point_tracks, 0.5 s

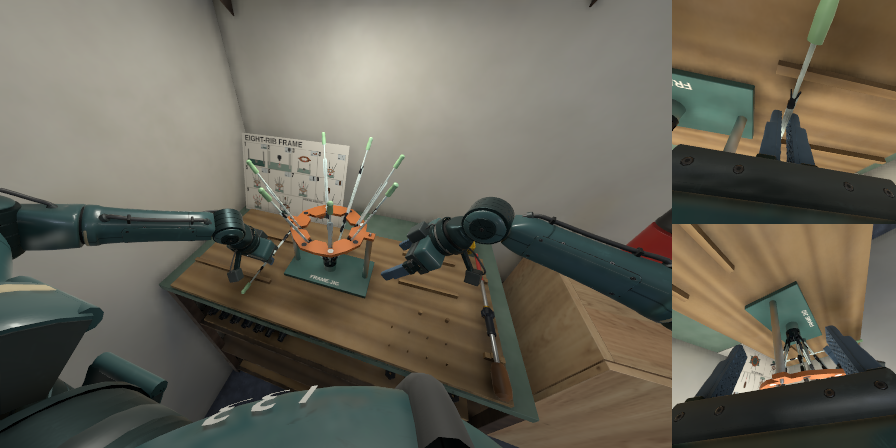R 140 81 516, -48 42 77, -56 54 -63, 95. L -199 104 653, 14 47 87, -94 -21 27, 8. Base. Head 19 40. Camera 1328, 0 -77 -64
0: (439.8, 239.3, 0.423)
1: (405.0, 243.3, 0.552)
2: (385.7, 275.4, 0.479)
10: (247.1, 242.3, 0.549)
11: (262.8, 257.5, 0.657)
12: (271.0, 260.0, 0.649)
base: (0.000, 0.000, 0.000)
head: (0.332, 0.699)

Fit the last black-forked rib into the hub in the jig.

0: (439.7, 239.3, 0.423)
1: (404.9, 243.3, 0.552)
2: (385.6, 275.4, 0.479)
10: (215.3, 215.0, 0.554)
11: (243.6, 235.2, 0.657)
12: (247.1, 238.5, 0.646)
head: (0.331, 0.699)
